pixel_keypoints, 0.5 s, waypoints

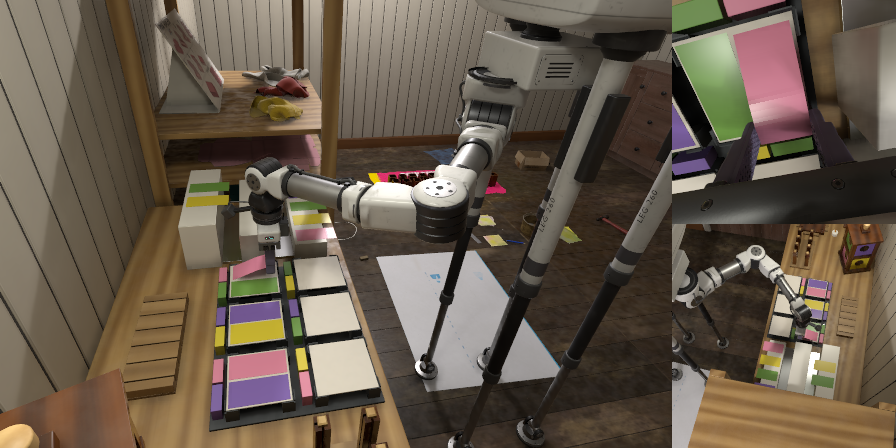R -157 87 944, -5 83 55, -20 -55 81, 50. Base. Camera 659, 4 -83 -55

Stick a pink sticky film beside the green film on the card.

R431497508434576503432544512 B500500500
